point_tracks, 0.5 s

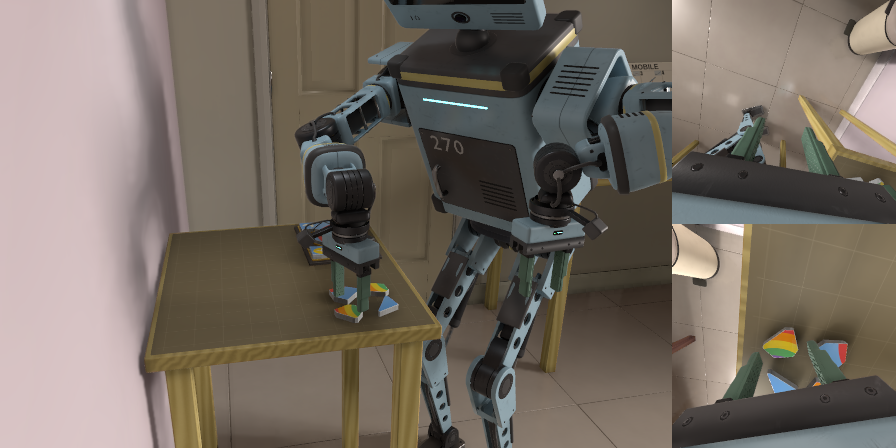R 27 135 1065, 2 93 36, -58 -29 76, 63. L 350 106 982, 1 94 35, -95 11 -28, 52. Base. Camera 542, -1 -94 -35
0: (348.9, 236.2, 1.022)
1: (363.4, 304.8, 1.034)
2: (336.4, 287.7, 1.097)
10: (548.7, 218.9, 0.940)
11: (521.8, 287.9, 0.972)
12: (557.9, 282.0, 0.992)
base: (0.000, 0.000, 0.000)

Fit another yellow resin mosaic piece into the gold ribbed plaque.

0: (349.2, 241.1, 1.019)
1: (363.3, 310.1, 1.030)
2: (335.8, 292.8, 1.092)
10: (548.7, 218.9, 0.940)
11: (521.7, 287.8, 0.972)
12: (557.8, 281.9, 0.992)
